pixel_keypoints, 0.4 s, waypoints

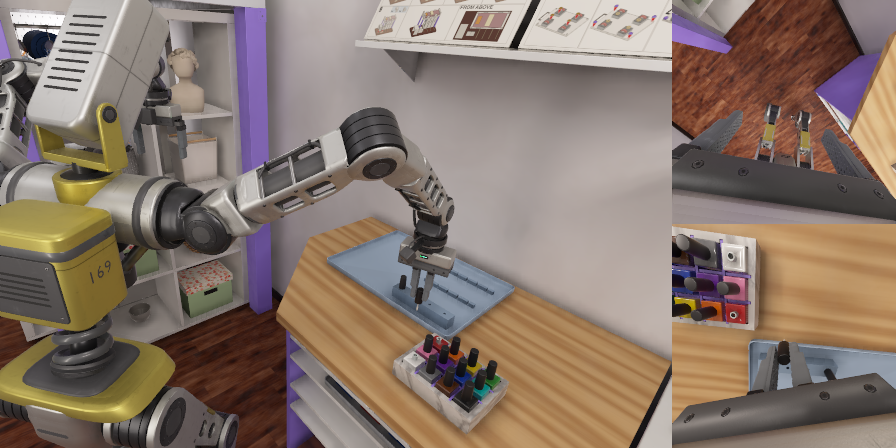R 190 156 886, -6 90 44, -87 -26 42, 16. L -453 -189 1019, -5 90 43, 98 13 -16, 110. Base. Camera 628, 5 -90 -43

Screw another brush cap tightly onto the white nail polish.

R592543457589613473577615445 L320319500349394500304387500 B500500500
